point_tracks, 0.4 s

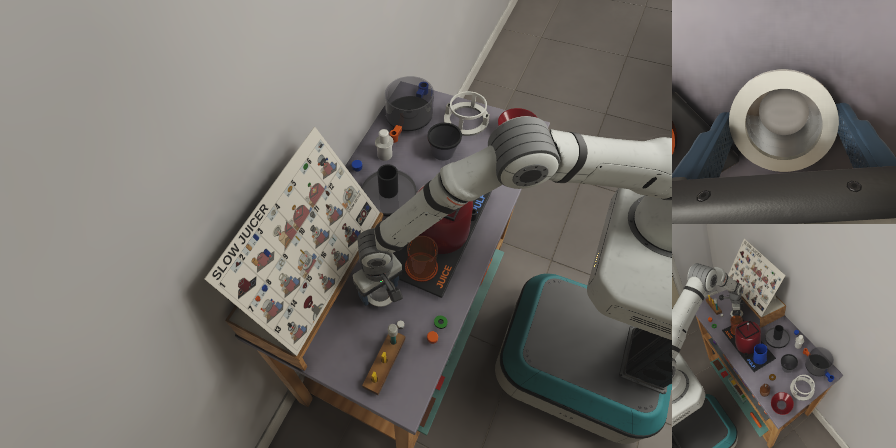R 110 170 1249, 12 53 84, -85 50 -19, 79. Camera 1177, -12 -53 -84
0: (376.1, 268.7, 1.148)
1: (394.4, 280.0, 1.259)
2: (362.1, 300.3, 1.240)

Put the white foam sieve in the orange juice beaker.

0: (375.8, 266.6, 1.139)
1: (393.9, 278.3, 1.250)
2: (362.0, 298.4, 1.231)
